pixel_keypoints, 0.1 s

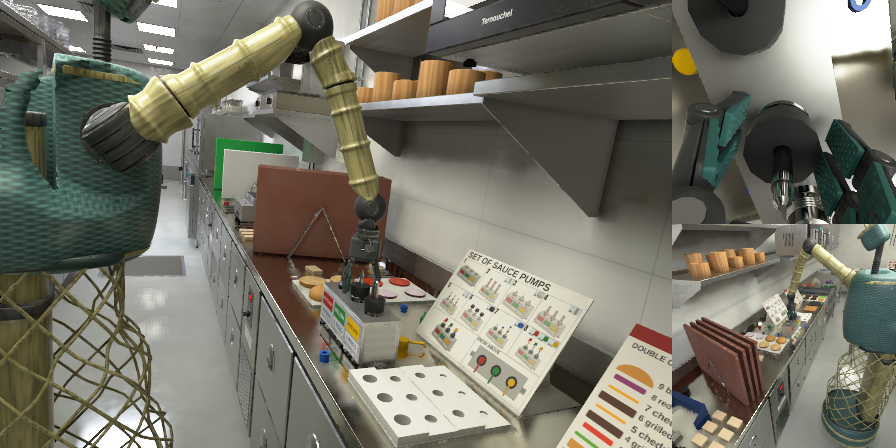R 68 179 1219, -11 98 19, -97 -14 17, 66. Base. Camera 544, 11 -98 -19

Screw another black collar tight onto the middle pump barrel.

R528532500539594517507593484
